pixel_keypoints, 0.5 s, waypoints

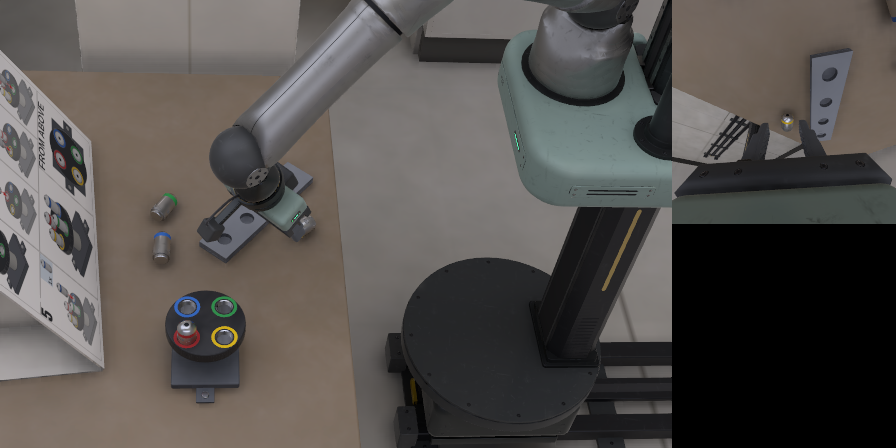R -74 -2 1582, 19 36 91, -75 -54 37, 42. Camera 1273, 9 -65 -76

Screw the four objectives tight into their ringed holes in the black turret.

R443418518479489515450452516
